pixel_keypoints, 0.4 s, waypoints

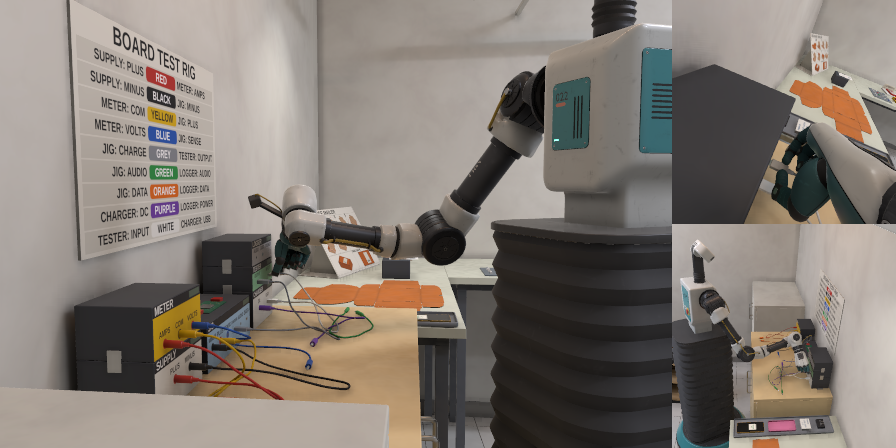R -140 126 1341, -32 94 15, 14 -12 98, 2, tips 18 34 107, 18 57 108, 6 45 63, -10 43 56, -22 42 51. Base. Camera 1198, -1 -100 -8

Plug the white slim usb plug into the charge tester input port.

R459511500439580504440578498t504519489i504481487m500501500r500500500l500500500 B500500500
